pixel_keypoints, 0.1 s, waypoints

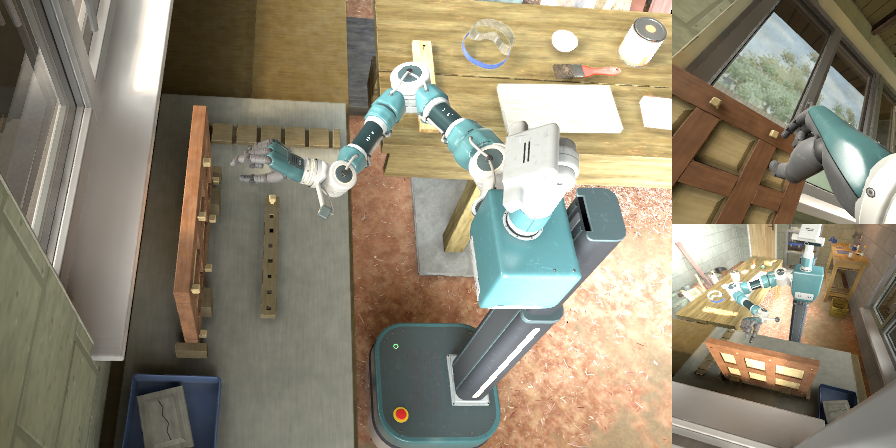R -210 -118 1578, -97 14 20, -25 -54 -81, 26, tips 15 18 124, 15 74 125, 6 44 74, -10 40 66, -21 39 60. Base. Camera 1615, 10 -49 -86

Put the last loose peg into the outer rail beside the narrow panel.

R456397515423433535411421543t500501500i500500500m500500500r500500500l500500500 B500500500
